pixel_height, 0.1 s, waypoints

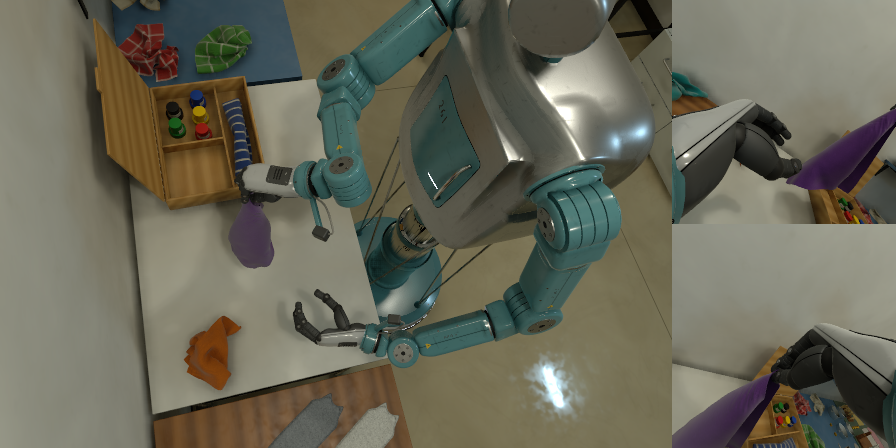R -63 834 375, -36 93 9, -90 -37 22, 0, tips 14 41 125, 22 50 125, 4 47 124. L 69 1025 220, -59 9 80, 81 0 59, 34, tips 15 -22 124, 21 -71 125, 4 -71 125. Base. Camera 1275, 11 92 36, 99 -12 0

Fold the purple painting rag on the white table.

R247195443499500500500t503522491i497485494m501495498 L308300251500500500501t500500500i500500500m500500500 B500500500
